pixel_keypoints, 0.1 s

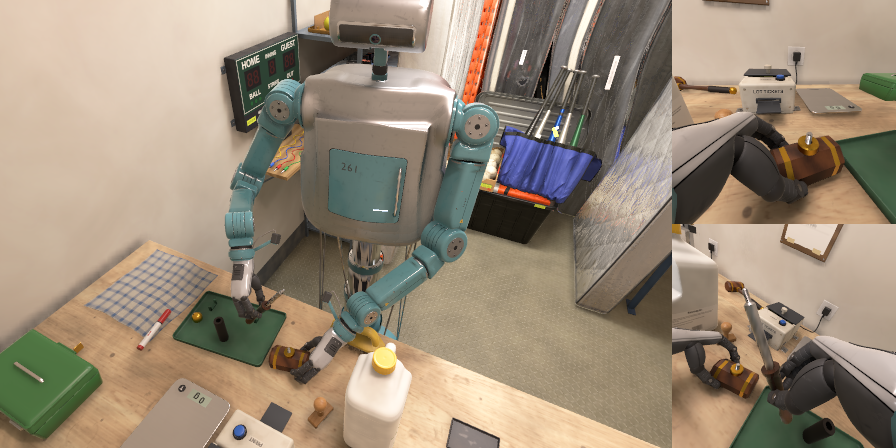R -199 219 946, 30 79 54, -29 61 -74, 13, tips 16 32 125, 21 61 125, 4 59 125. L -95 361 966, -66 46 59, 24 -62 75, 50, tips 15 -12 125, 20 -78 126, 5 -78 126. Base. Camera 1829, 1 -77 -64

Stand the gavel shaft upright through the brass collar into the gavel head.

R401581486430625473426634483t500508498i500496499m500498499 L493686501467690496460719507t500484498i499510499m500505499 B500500500
